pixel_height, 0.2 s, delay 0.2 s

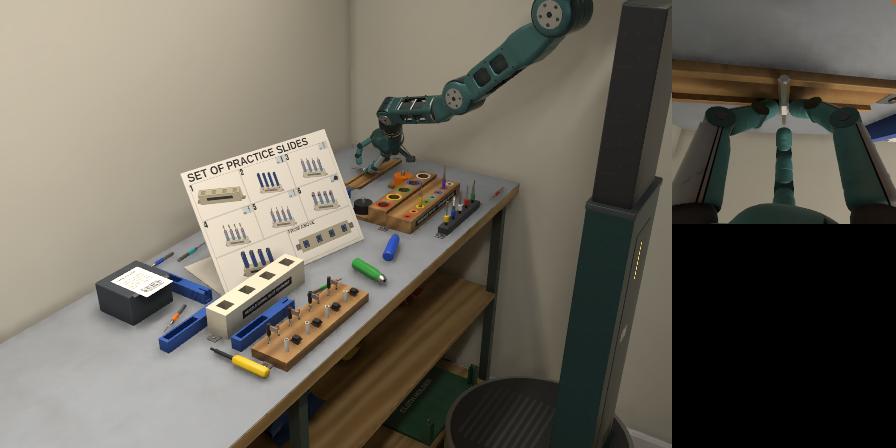R 82 895 2104, -50 83 25, -76 -28 -59, 22, tips 0 -16 152, 13 8 152, -24 14 153. Base. Camera 922, -1 46 89, 100 2 0

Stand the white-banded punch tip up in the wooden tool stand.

R366166026500500500478t500511496i490494495m500500500 B500500500
